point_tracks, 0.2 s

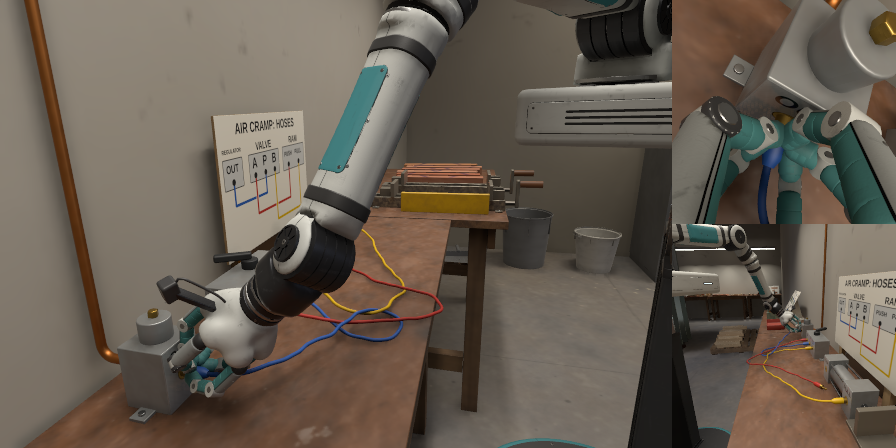R -186 188 569, -65 62 44, 55 -2 83, 4, tips 0 -9 139, 7 -3 137, 5 7 138, -3 13 141, -11 -11 142. Base. Camera 380, -4 -96 -27
0: (245.0, 317.4, 0.516)
1: (187.0, 367.3, 0.559)
2: (202.2, 361.9, 0.580)
3: (0.000, -0.009, 0.139)
4: (0.007, -0.003, 0.137)
5: (0.005, 0.007, 0.138)
6: (-0.003, 0.013, 0.141)
7: (-0.011, -0.011, 0.142)
base: (0.000, 0.000, 0.000)

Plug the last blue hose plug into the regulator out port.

0: (244.3, 317.2, 0.517)
1: (188.1, 366.7, 0.562)
2: (200.5, 362.3, 0.578)
3: (0.000, -0.018, 0.141)
4: (0.013, -0.004, 0.139)
5: (0.007, 0.011, 0.139)
6: (-0.006, 0.011, 0.138)
7: (-0.011, -0.007, 0.138)
base: (0.000, 0.000, 0.001)
